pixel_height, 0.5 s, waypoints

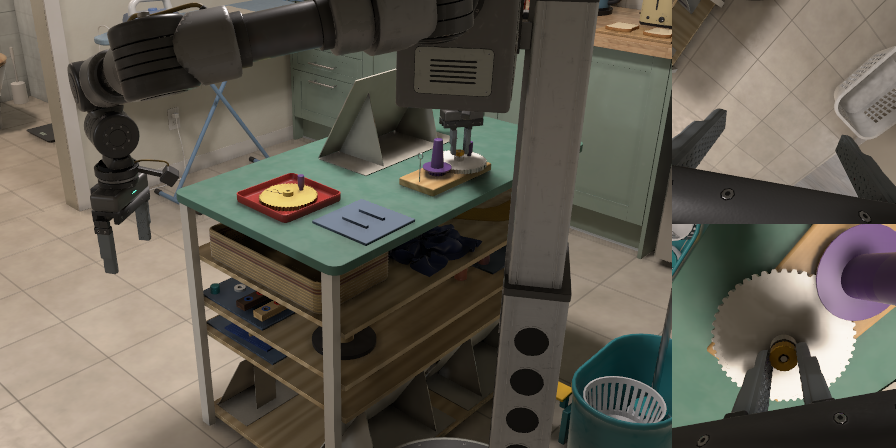R 334 776 2052, 0 100 0, -98 0 -20, 25. L -354 612 1166, 0 100 0, -23 0 -97, 110. Base. Camera 846, 0 44 90, 100 1 0

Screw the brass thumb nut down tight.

R459149070500501500515 L127248234 B499500501
